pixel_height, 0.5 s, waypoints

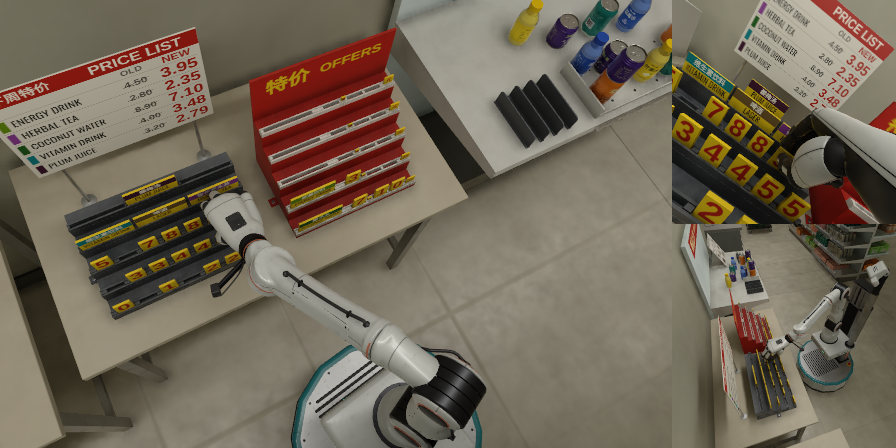R -171 1241 474, -22 92 32, -49 -39 78, 0, tips 26 77 167, 31 97 181, 5 93 183, -13 47 95, -28 47 89. Base. Camera 1353, 9 93 36, 100 -9 0

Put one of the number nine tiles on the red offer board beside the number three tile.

R222217161500500500500t499500501i499494499m501493498r499500500l501500500 B500500500
